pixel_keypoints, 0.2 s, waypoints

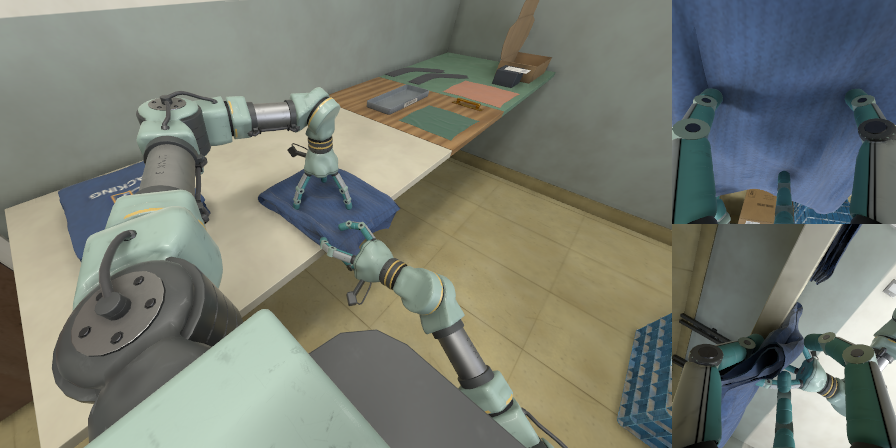R -1 39 615, -71 -37 60, -12 -78 -62, 53, tips 0 -34 146, 30 17 146, -30 17 146. L -37 -81 734, 0 70 71, 0 -71 70, 142, tips 0 81 147, 71 -41 147, -71 -41 147. Base. Head 45 45. Camera 1287, 0 -70 -71

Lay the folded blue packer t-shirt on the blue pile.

R539558500499537495497510507t500508500i495497500m505497500 L484403503487433502485487502t500497502i499500500m501500500 B500500500 E500500
